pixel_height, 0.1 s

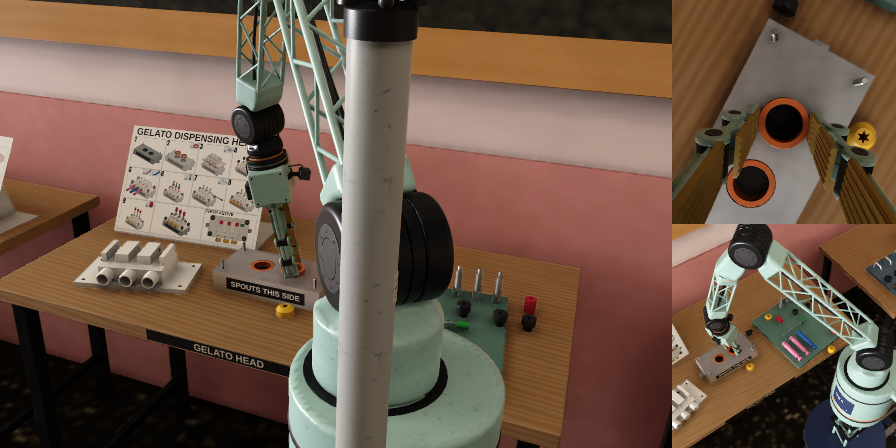R -89 686 1361, 20 98 -1, -3 0 -100, 54. Base. Camera 765, 1 40 92, 100 -2 0

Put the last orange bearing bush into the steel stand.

R290260079500500500515
